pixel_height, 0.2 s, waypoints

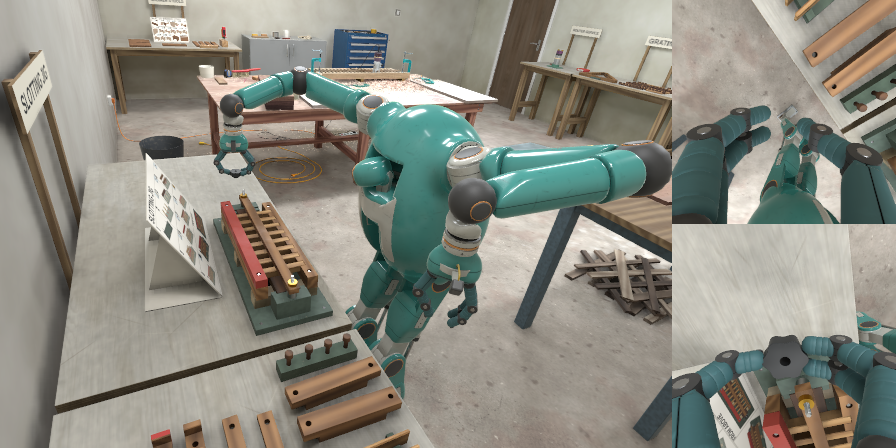R -299 585 1282, 0 100 1, 98 0 18, 32, tips 0 -25 129, 12 23 130, -12 24 131. L 236 508 565, 0 100 0, -96 0 27, 25, tips 0 22 146, 12 -21 147, -12 -21 146. Base. Camera 721, 4 51 86, 100 -8 0

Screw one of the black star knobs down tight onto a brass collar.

R238176151500484500485t500506498i500495499m500495498 L440312213500500500499t500500500i500500500m500500500 B500500500
